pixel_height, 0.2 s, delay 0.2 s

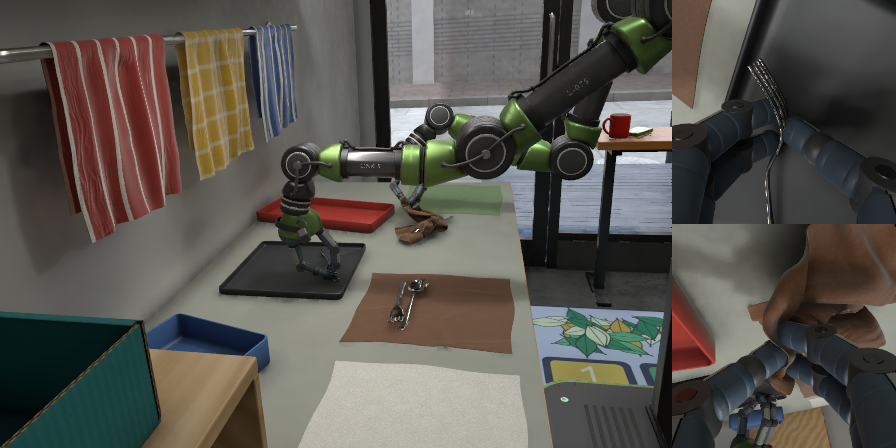R 155 446 1429, -15 79 -60, 93 -10 -36, 0, tips 0 -6 145, 12 5 148, -12 7 147. L -51 491 1113, 42 91 1, -90 42 -11, 0, tips 0 6 144, 12 -9 147, -12 -8 147. Base. Camera 515, -2 33 94, 100 6 0

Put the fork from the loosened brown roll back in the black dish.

Rt500521488i500481491m500481491 L325270025499500500501t500501499i500499500m500499500 B500500500
